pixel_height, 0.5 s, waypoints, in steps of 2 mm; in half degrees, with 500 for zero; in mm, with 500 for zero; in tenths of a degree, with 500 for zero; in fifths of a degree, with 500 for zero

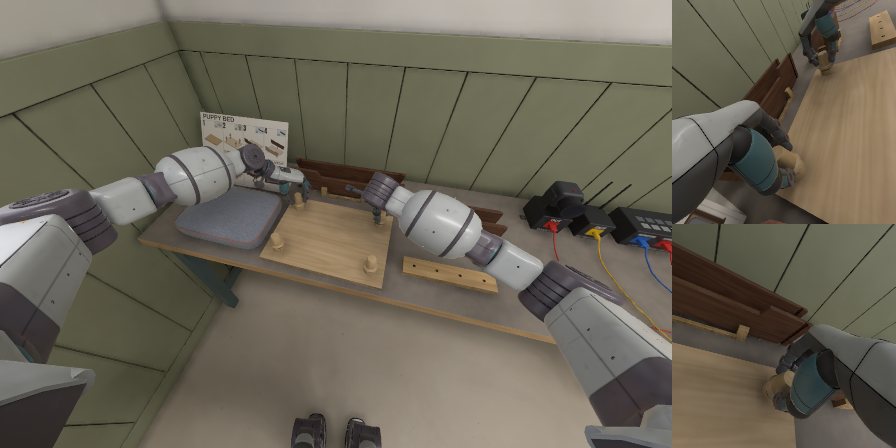R 171 631 577, 1 100 3, 56 -3 82, 28, tips 20 33 153, 34 82 155, 9 82 155. L -156 634 670, 9 100 1, -90 8 -43, 29, tips 21 -32 153, 34 -80 155, 9 -82 154. Base. Head 5 50. Camera 1526, 0 76 64, 100 0 0

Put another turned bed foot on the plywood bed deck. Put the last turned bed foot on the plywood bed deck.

R380213448492457502513t500492500i500508500m501507499 L297198445494468512513t499507500i499491500m500491500 B500500500 E500500
